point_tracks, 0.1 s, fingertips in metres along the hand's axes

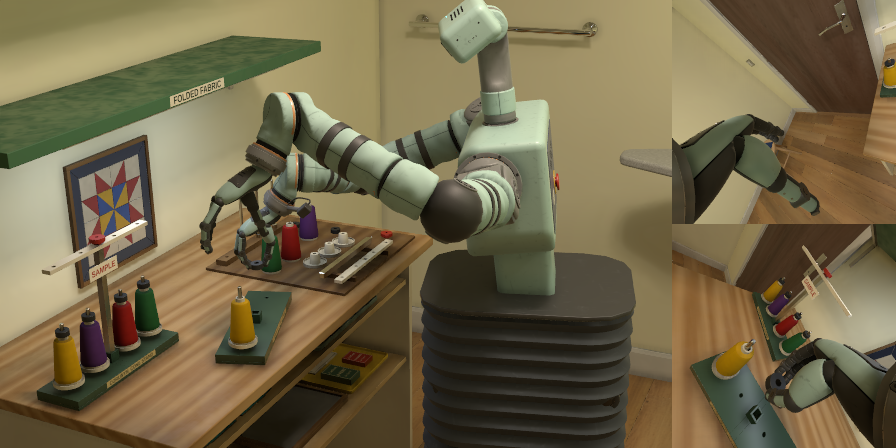R -159 76 2039, 4 93 36, -99 9 -12, 18, tips 14 23 104, 18 55 106, 4 53 105. L -155 21 1566, 3 94 34, 84 -21 50, 81, tips 13 10 103, 18 -89 104, 3 -90 105. Base. Camera 948, -3 -94 -34
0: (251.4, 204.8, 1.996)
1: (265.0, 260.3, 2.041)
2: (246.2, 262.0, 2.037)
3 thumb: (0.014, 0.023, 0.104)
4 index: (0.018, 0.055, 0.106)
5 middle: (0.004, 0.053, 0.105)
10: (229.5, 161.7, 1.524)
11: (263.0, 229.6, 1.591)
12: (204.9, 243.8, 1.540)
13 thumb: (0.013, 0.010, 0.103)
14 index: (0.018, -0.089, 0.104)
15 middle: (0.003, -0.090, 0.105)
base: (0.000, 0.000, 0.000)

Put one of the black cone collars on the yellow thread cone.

0: (240.1, 211.9, 1.959)
1: (249.6, 268.7, 2.002)
2: (238.1, 270.0, 1.998)
3 thumb: (0.015, 0.036, 0.101)
4 index: (0.018, 0.046, 0.103)
5 middle: (0.004, 0.049, 0.104)
10: (229.5, 161.8, 1.524)
11: (263.1, 229.7, 1.591)
12: (205.0, 243.9, 1.540)
